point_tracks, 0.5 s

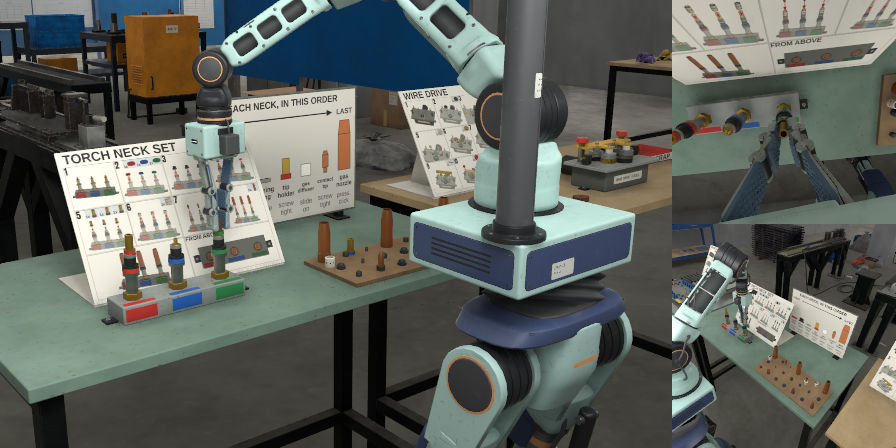R -221 -10 1609, -1 96 27, 69 -19 69, 13. Base. Camera 586, 0 -96 -28
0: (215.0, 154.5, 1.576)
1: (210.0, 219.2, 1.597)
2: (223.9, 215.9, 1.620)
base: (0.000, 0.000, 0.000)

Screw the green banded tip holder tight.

0: (214.8, 154.0, 1.576)
1: (212.2, 216.5, 1.612)
2: (222.1, 217.3, 1.607)
